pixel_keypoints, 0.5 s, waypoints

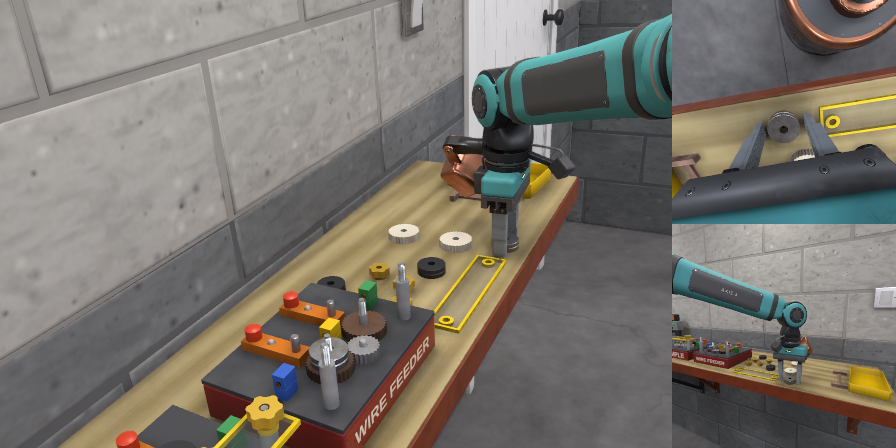R 263 23 977, 9 90 42, -46 41 -78, 54. Camera 1350, -9 -90 -42

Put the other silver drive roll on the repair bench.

R666364465671464468658492466
